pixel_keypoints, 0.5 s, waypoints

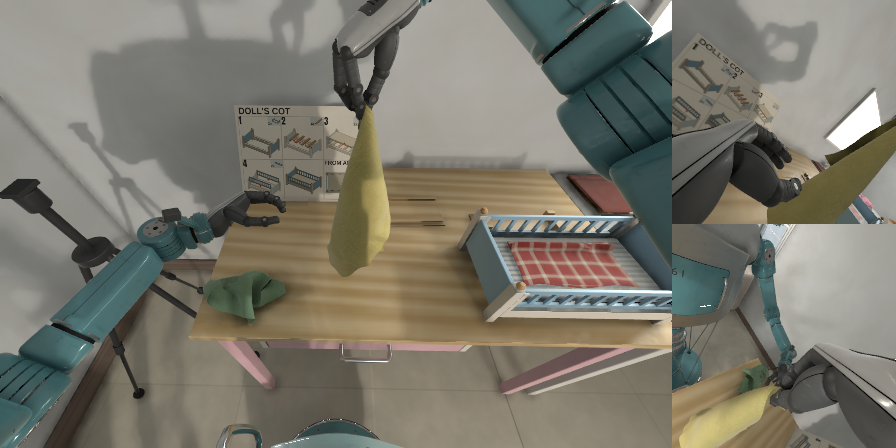R 38 -171 389, 0 66 75, -94 26 -22, 0, tips 16 42 125, 21 51 126, 6 47 125. L -127 -23 565, 98 17 -4, -16 74 -66, 25, tips 16 -29 123, 21 -68 125, 4 -69 125. Base. Head 0 49. Camera 1418, 0 -66 -75

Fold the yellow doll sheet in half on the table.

R534175454534334466517338463t502530485i497479490m499490494 L410444506455481478466455487t499507502i500497501m500498501 B500500500
